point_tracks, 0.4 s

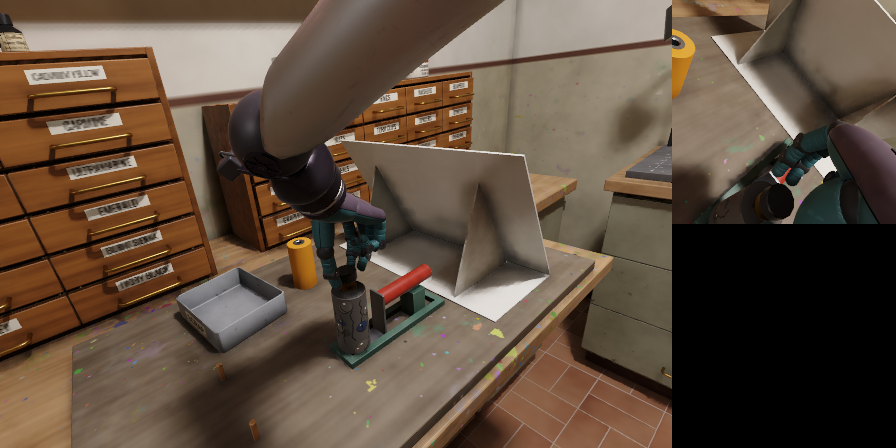R 15 65 470, 11 92 38, 53 -38 75, 40, tips 15 19 124, 24 74 126, 6 74 125, -10 40 66, -21 39 60. Base. Camera 1266, -11 -92 -38
0: (336.3, 187.4, 0.424)
1: (334.2, 279.8, 0.448)
2: (355.9, 259.2, 0.493)
3: (0.015, 0.019, 0.124)
4: (0.024, 0.074, 0.126)
5: (0.006, 0.074, 0.125)
6: (-0.010, 0.040, 0.066)
7: (-0.021, 0.039, 0.060)
base: (0.000, 0.000, 0.000)

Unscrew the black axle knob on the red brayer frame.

0: (334.8, 188.9, 0.423)
1: (326.0, 271.7, 0.472)
2: (363.8, 269.6, 0.465)
3: (0.015, 0.024, 0.124)
4: (0.024, 0.068, 0.126)
5: (0.006, 0.069, 0.125)
6: (-0.010, 0.041, 0.065)
7: (-0.022, 0.039, 0.059)
